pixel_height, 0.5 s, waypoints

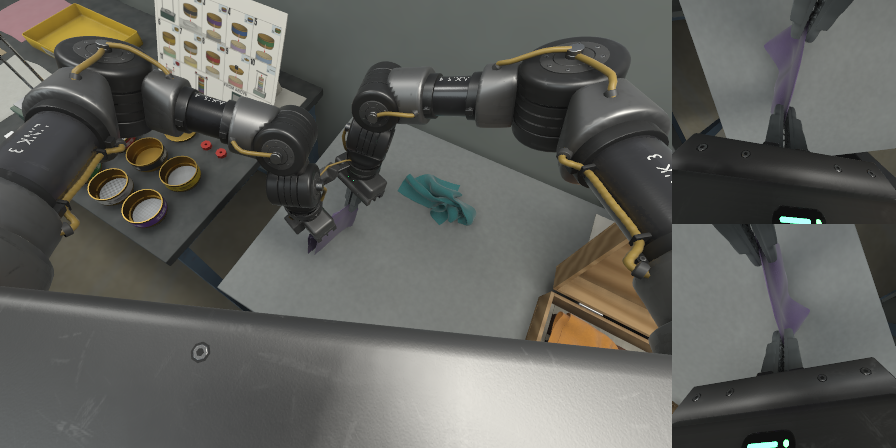R 35 629 372, -13 99 -10, -63 0 77, 4. L -41 628 309, 12 99 11, 63 0 -78, 4. Base. Head 6 63. Camera 771, 0 89 46, 100 0 0

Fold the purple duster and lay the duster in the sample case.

R358201175500536500497 L315216175499536500496 B500500500 E500500
